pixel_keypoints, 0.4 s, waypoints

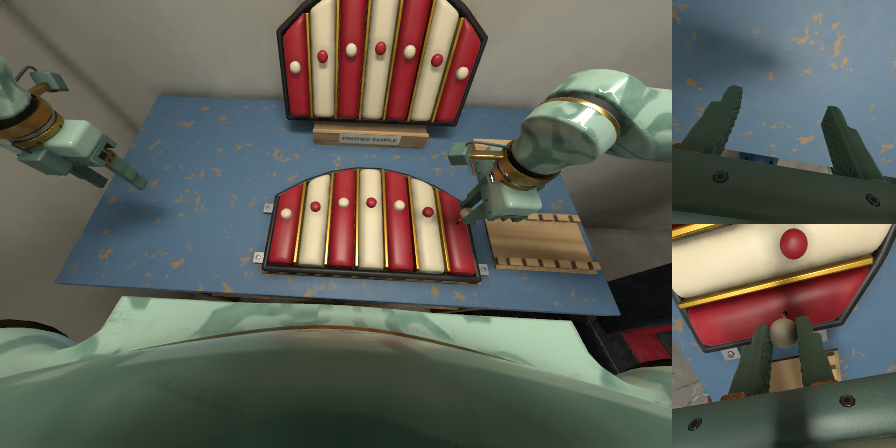R 255 -24 427, 0 41 91, 6 -91 41, 21. L -404 -79 415, 0 40 91, 100 5 -2, 68. Base. Head 3 66. Camera 472, 0 -41 -91

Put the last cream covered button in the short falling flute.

R676425517633488523631475503 L205359500 B500500500
